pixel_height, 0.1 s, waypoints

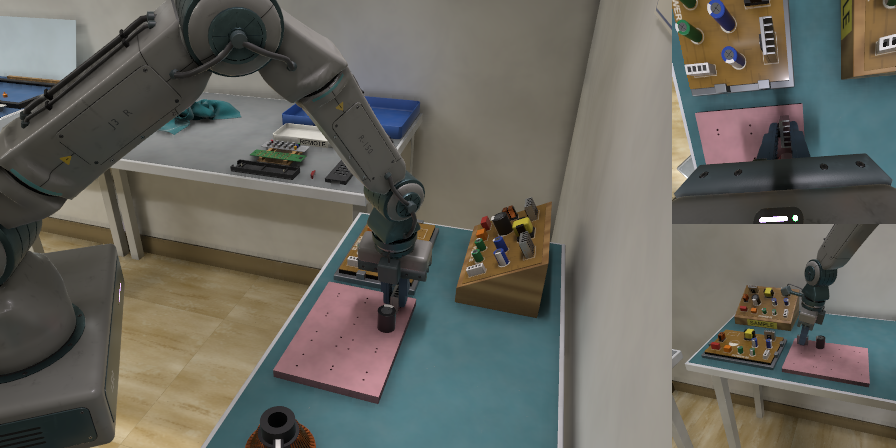R 93 580 770, 6 98 18, 94 0 -34, 16. Camera 616, -1 49 87, 100 2 0

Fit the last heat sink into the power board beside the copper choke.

R396276075500500500484
